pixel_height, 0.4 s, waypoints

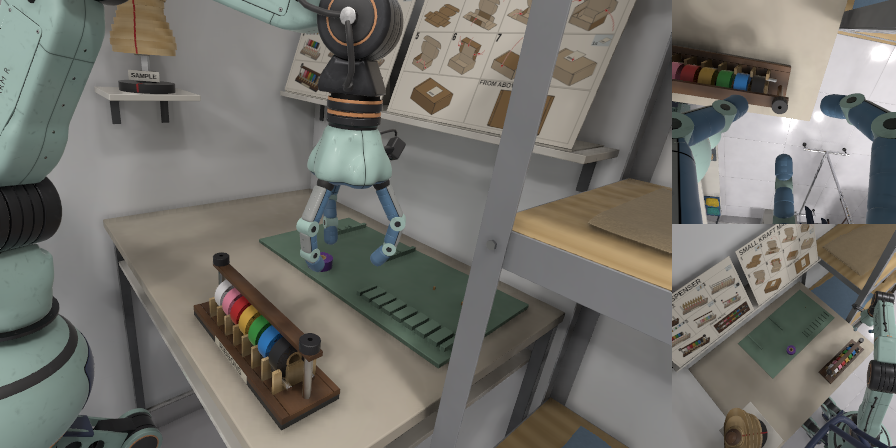R 25 216 455, 1 100 0, 32 -1 -95, 70, tips 0 -43 147, 38 22 146, -37 21 147. Base. Camera 450, 3 37 93, 100 -8 0

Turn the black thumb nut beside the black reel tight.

done
